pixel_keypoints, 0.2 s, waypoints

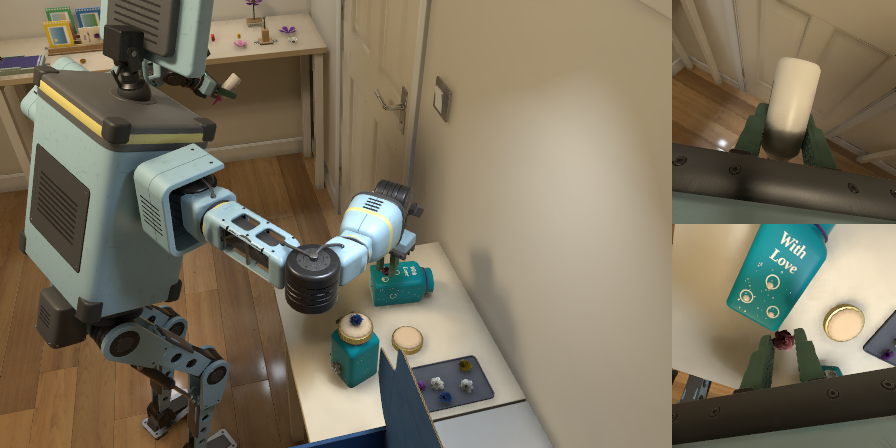R 118 104 1409, -1 76 65, 81 39 -44, 24. L -343 -424 1936, 66 16 73, 56 56 -62, 35. Base. Camera 1139, 1 -76 -65

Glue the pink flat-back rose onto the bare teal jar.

R550507505540560504554569506 L363284500396307501391298498 B500500500
